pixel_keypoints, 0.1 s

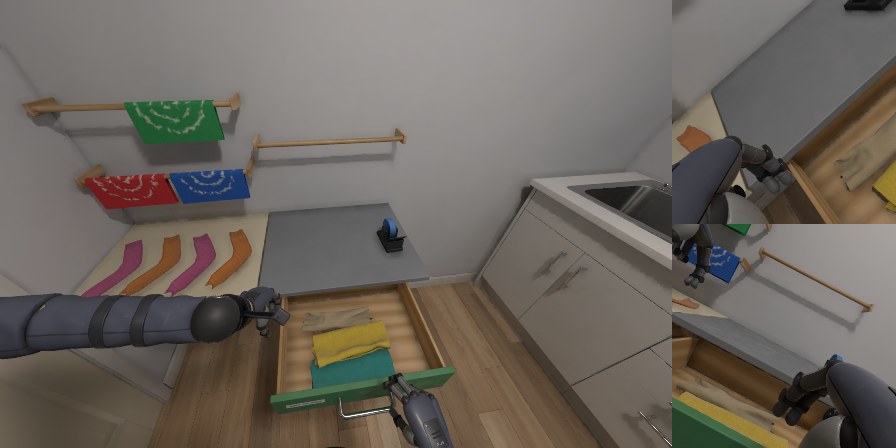R 127 397 507, -32 28 91, -13 -96 25, 37, tips 15 21 125, 23 72 125, 6 73 125, -10 40 66, -21 39 60. L -165 242 572, 7 78 62, -5 63 -78, 56, tips 15 -11 125, 23 -82 126, 6 -82 125, -10 -40 66, -21 -39 59. Base. Head 0 39. Camera 1455, 0 -78 -63

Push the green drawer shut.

R586826507553796511549749508t500500500i500500500m500500500r500500500l500500500 L420597502429661502438618502t500500500i500500500m500500500r500500500l500500500 B500500500
